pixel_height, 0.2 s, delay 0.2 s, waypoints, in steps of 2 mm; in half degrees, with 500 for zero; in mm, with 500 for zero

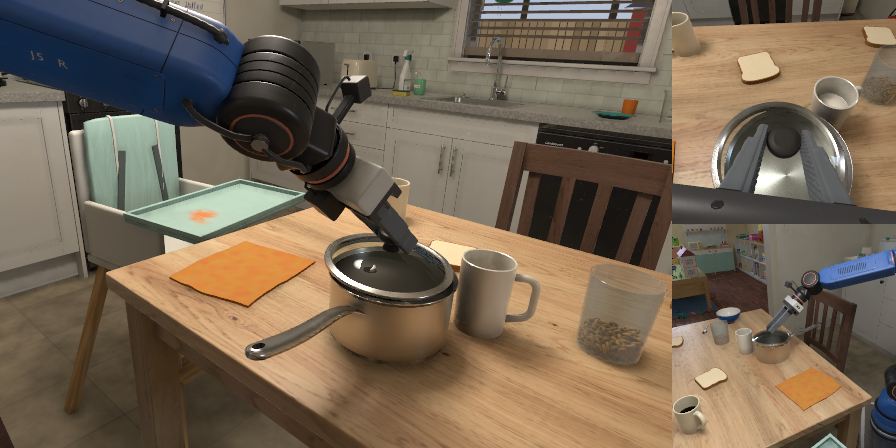R 91 223 574, 54 66 52, 62 9 -78, 40. Camera 1118, 2 35 94, 100 -5 0

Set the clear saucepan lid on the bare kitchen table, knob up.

R382179473498489498490
